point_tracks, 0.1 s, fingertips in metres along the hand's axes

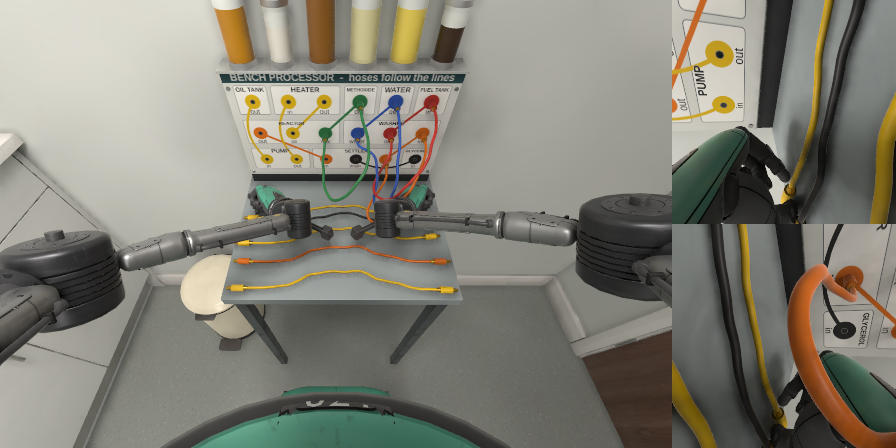R 228 -23 726, 71 37 60, 0 -85 52, 9, tips 10 30 124, 15 65 125, 7 43 74, -10 40 66, -21 39 60. L -200 -20 723, -71 38 60, 1 85 -52, 9, tips 11 -31 124, 15 -65 126, 6 -43 74, -10 -41 66, -22 -39 60. Base. Head 0 50. Camera 579, 0 -60 -80
0: (396.4, 194.2, 0.654)
1: (424.3, 218.9, 0.718)
2: (422.6, 209.7, 0.733)
3 thumb: (0.010, 0.030, 0.124)
4 index: (0.015, 0.065, 0.125)
5 middle: (0.007, 0.043, 0.074)
6 ring: (-0.010, 0.040, 0.066)
7 little: (-0.021, 0.039, 0.060)
10: (284.9, 194.7, 0.652)
11: (256.2, 219.9, 0.716)
12: (257.7, 210.6, 0.731)
13 thumb: (0.011, -0.031, 0.124)
14 index: (0.015, -0.065, 0.126)
15 middle: (0.006, -0.043, 0.074)
16 ring: (-0.010, -0.041, 0.066)
17 little: (-0.022, -0.039, 0.060)
base: (0.000, 0.000, 0.000)
head: (0.002, 0.872)

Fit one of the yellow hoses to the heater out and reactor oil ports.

0: (396.7, 195.3, 0.658)
1: (424.5, 220.2, 0.722)
2: (422.7, 210.5, 0.738)
3 thumb: (0.017, 0.028, 0.125)
6 ring: (-0.010, 0.040, 0.065)
10: (284.5, 195.8, 0.655)
11: (256.0, 221.2, 0.719)
12: (257.6, 211.3, 0.735)
13 thumb: (0.017, -0.029, 0.125)
